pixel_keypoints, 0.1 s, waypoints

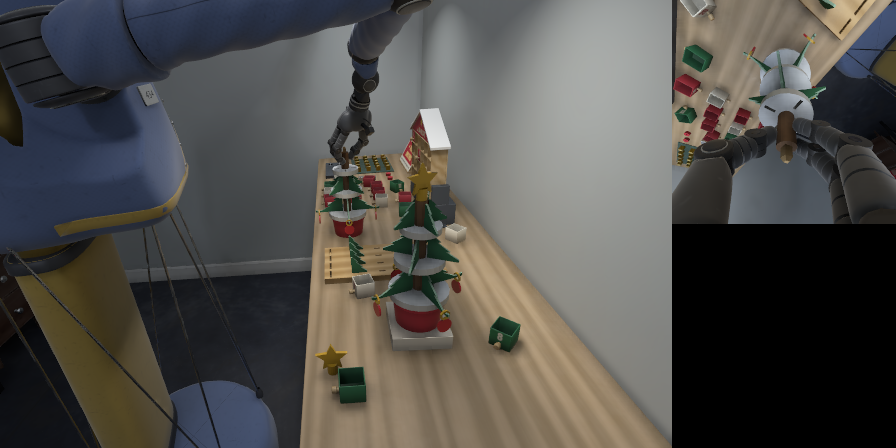R 33 -227 1235, -19 67 72, -86 25 -45, 18, tips 0 -20 177, 15 20 178, -15 20 179. Base. Camera 611, -6 -90 -43

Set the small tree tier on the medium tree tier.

R517348496516393499503396495t500498499i500503500m500503499 B500500500
